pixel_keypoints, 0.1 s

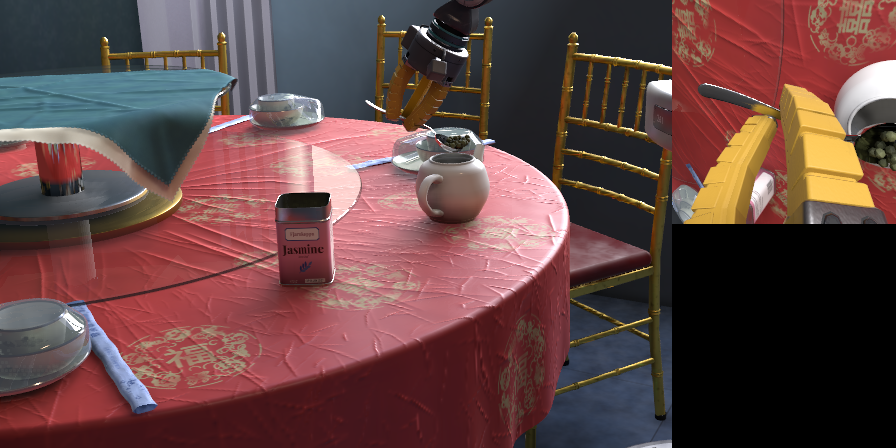R 106 -167 1585, -42 79 45, 90 29 33, 13. Camera 1254, -5 -95 -31

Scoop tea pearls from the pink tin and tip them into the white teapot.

R599249500556341500571349499
